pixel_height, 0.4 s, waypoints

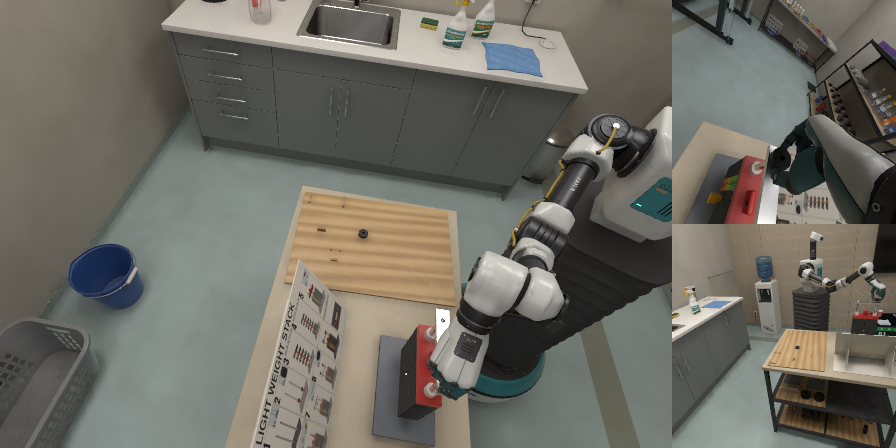R 257 673 161, 0 100 0, -41 0 -91, 18, tips 15 24 124, 15 69 126, 6 45 63, -10 43 56, -22 42 51. Base. Camera 1048, 6 80 60, 100 -7 0

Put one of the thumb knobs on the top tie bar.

R448377371500507500485t501511498i502488497m500500500r500500500l500500500 B500500500
